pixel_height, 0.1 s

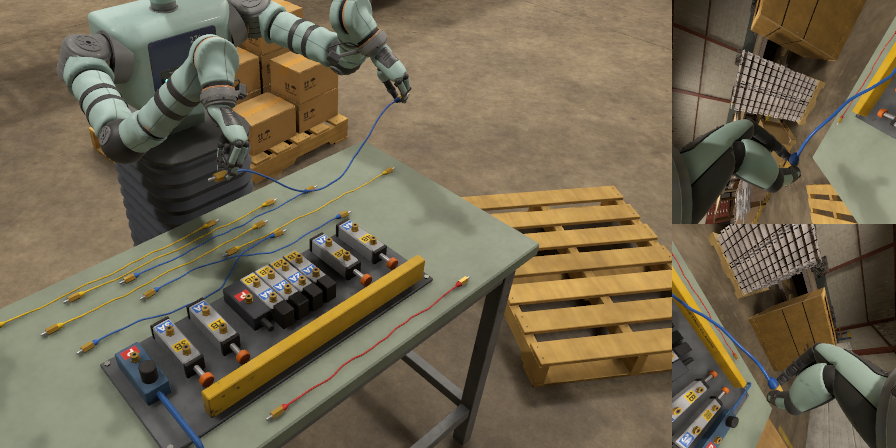R -188 647 945, -30 91 -28, 65 -2 -76, 3, tips 13 28 104, 13 51 105, 5 38 53. L 150 646 1241, 30 92 26, -67 2 74, 3, tips 14 -29 103, 13 -51 105, 5 -38 53. Base. Camera 1036, 1 63 78, 100 -2 0

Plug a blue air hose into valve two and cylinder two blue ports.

R219182343506504488497t500510497i501490497m500500500 L385109348489497508497t500491498i501509497m500500500 B500500500
